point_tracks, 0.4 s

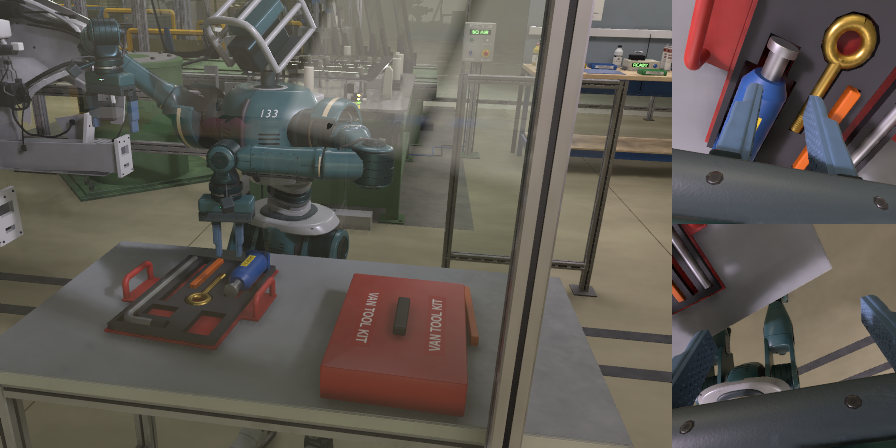R -526 -237 1407, -2 93 36, -89 -18 41, 110. L -231 57 1277, -2 93 36, -100 -3 3, 32. Base. Camera 641, 2 -93 -36
0: (107.9, 71.6, 1.364)
1: (134.6, 126.4, 1.380)
2: (94.1, 120.4, 1.434)
10: (225.6, 196.5, 1.234)
11: (216.0, 248.8, 1.278)
12: (240.2, 249.7, 1.276)
base: (0.000, 0.000, 0.000)

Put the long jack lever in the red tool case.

0: (107.7, 71.7, 1.364)
1: (134.4, 126.4, 1.380)
2: (93.9, 120.5, 1.434)
10: (247.4, 198.1, 1.225)
11: (237.0, 252.3, 1.261)
12: (261.6, 250.1, 1.275)
